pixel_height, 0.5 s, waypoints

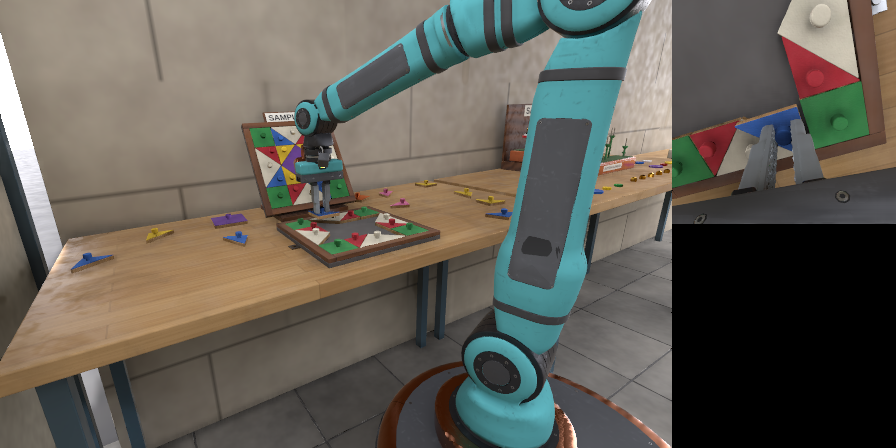R -47 227 884, 0 100 0, -91 0 -40, 15. Camera 286, -1 29 96, 100 4 0

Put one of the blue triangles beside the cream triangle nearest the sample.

R320215035500500500497
